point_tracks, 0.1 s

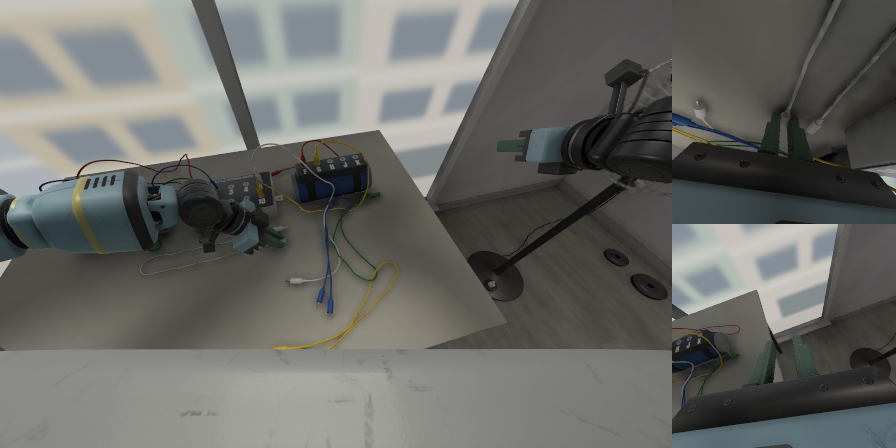R 344 -152 435, -7 -31 95, 100 -7 5, 25. L -147 43 573, 49 39 78, -28 -78 56, 12. Base. Head 0 54. Camera 1305, 0 -59 -81
0: (579.9, 142.7, 0.322)
1: (500.8, 145.2, 0.434)
2: (522.8, 143.9, 0.436)
10: (238.7, 221.3, 0.480)
11: (276.6, 234.8, 0.582)
12: (278.2, 244.9, 0.565)
base: (0.000, 0.000, 0.000)
head: (-0.001, 0.944)

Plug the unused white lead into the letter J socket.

0: (579.4, 142.3, 0.322)
1: (500.5, 145.0, 0.435)
2: (522.5, 143.7, 0.437)
10: (238.3, 219.1, 0.474)
11: (276.1, 235.3, 0.574)
12: (277.1, 241.8, 0.563)
